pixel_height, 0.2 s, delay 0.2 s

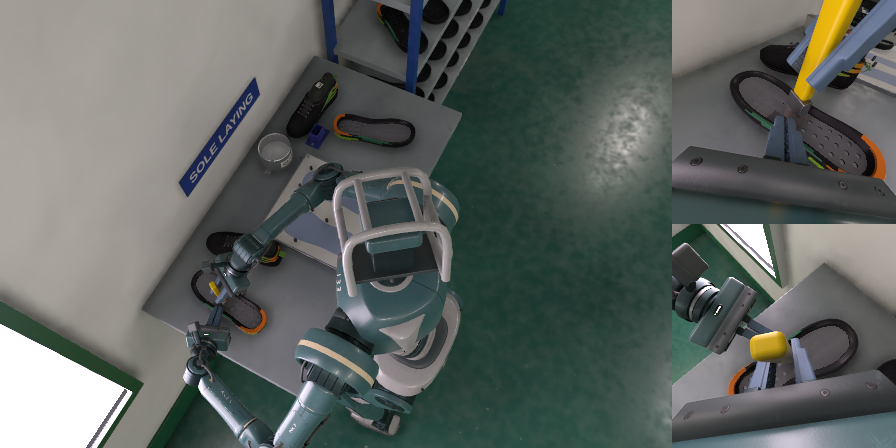R -423 1613 556, -54 78 -31, -53 -3 85, 21. L -437 1681 529, 9 44 90, 99 2 -11, 3. Base. Camera 1715, -5 90 43, 100 6 0

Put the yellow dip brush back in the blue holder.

R212292099501500500479 L218312026498500499504 B500500500
